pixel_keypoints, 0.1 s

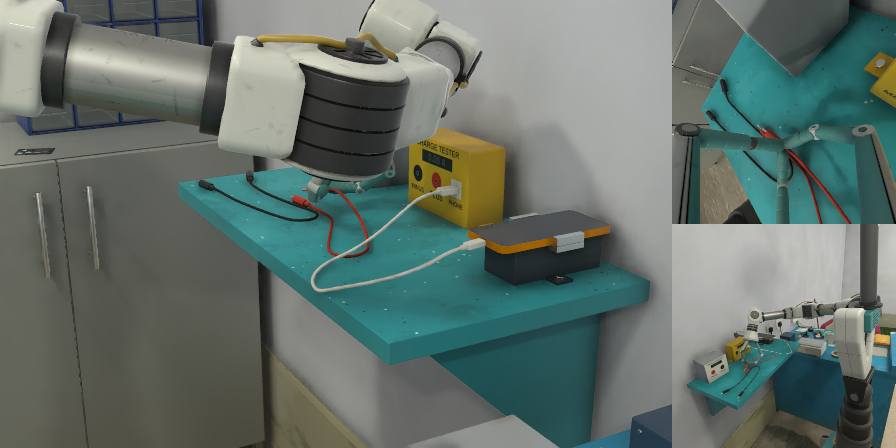R -20 -31 1274, -31 68 67, 51 71 -48, 1, tips 0 -6 164, 6 1 167, -8 3 166. Camera 375, -1 -95 -31

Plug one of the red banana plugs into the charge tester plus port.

R512366499482456498488468500t500503498i489496494m510497495
